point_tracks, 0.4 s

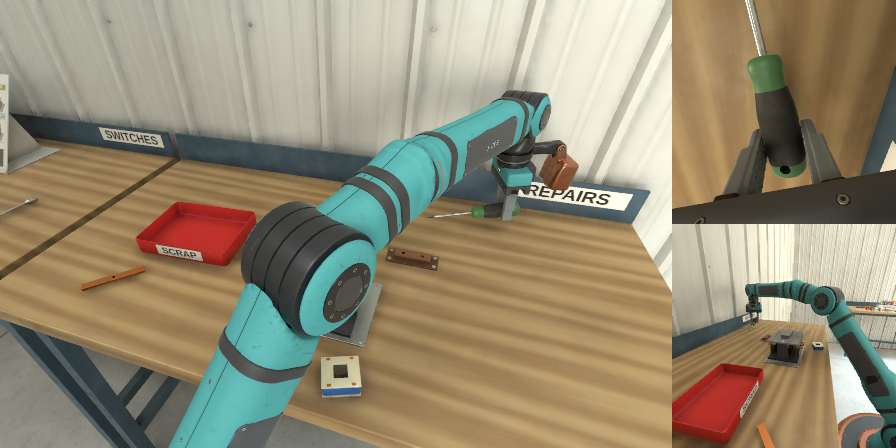R 386 -32 811, 13 81 58, 7 -59 80, 33. Base. Camera 515, -2 -81 -59
0: (511.3, 161.6, 0.741)
1: (506.5, 215.4, 0.790)
2: (499.4, 202.7, 0.832)
base: (0.000, 0.000, 0.000)

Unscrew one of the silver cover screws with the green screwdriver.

0: (471.3, 140.8, 0.701)
1: (483.6, 188.1, 0.767)
2: (469.3, 179.6, 0.798)
